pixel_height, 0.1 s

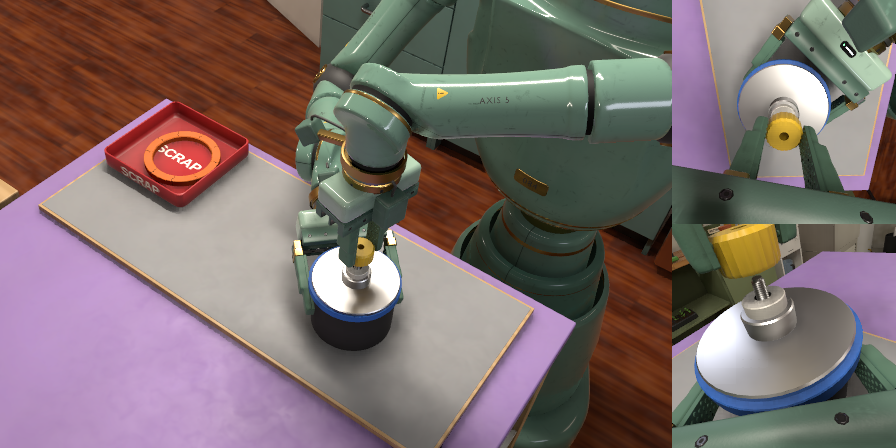R 70 793 618, 19 32 -93, -98 -1 -20, 104. L 71 693 617, -1 100 1, 77 0 64, 32. Base. Camera 847, 4 73 68, 100 -6 0

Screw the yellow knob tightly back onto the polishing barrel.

R352297055500500500490 L360246154500500500490 B500500500
